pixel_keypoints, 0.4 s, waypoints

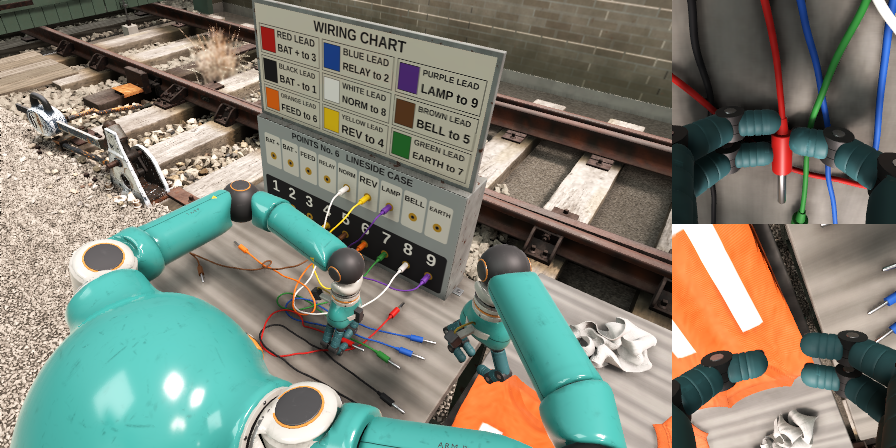R 242 250 825, -1 79 61, -53 -52 66, 21, tips 0 -19 130, 12 18 131, -12 19 130. L 17 267 1049, -1 79 61, 60 -48 64, 6, tips 0 11 128, 12 -10 130, -12 -13 128. Base. Camera 1705, 1 -79 -62

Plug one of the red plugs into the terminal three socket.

R649642500642719502628697498t500500500i500501500m500500501 L509621500509671498504679502t500479483i500519487m500520489 B500500500
